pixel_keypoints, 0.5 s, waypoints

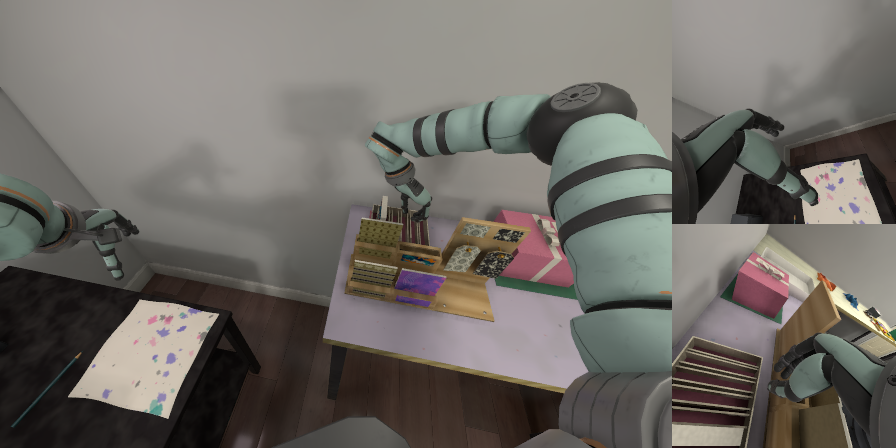R 188 -28 639, -1 55 83, 82 49 -31, 12, tips 13 27 104, 18 52 105, 3 52 105. L -367 47 440, -5 70 72, 31 69 -65, 81, tips 13 10 103, 18 -89 104, 3 -89 105. Base. Camera 578, 4 -69 -72

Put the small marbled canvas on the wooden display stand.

R555416617543462596555464605t500500500i500499500m500500500 L243459500
